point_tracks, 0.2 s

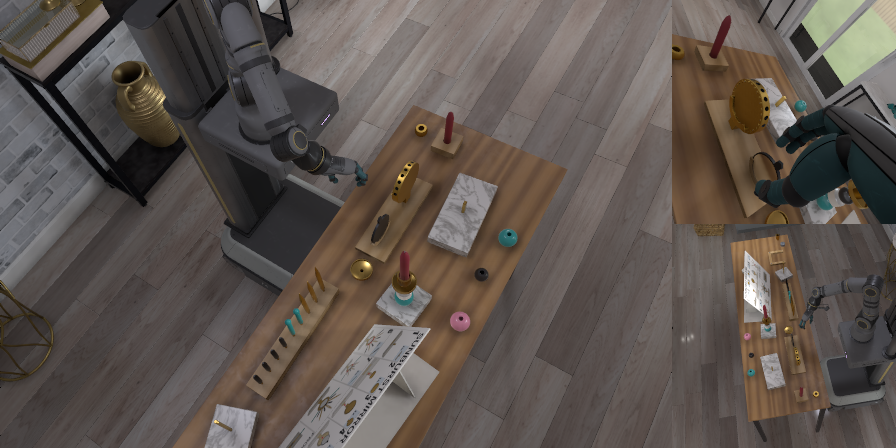R 23 -105 1349, 8 39 91, 100 -1 -9, 42, tips 13 15 104, 18 68 106, 3 71 105. Base. Camera 2103, -10 -46 -88
0: (341.0, 153.7, 1.239)
1: (331.9, 179.3, 1.352)
2: (357.7, 178.9, 1.346)
3: (0.013, 0.015, 0.104)
4: (0.018, 0.068, 0.106)
5: (0.003, 0.071, 0.105)
base: (0.000, 0.000, 0.000)

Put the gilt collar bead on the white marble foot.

0: (356.2, 142.2, 1.282)
1: (345.9, 169.5, 1.393)
2: (371.6, 165.4, 1.391)
3: (0.012, 0.008, 0.104)
4: (0.018, 0.071, 0.106)
5: (0.003, 0.070, 0.105)
base: (0.000, 0.000, 0.001)
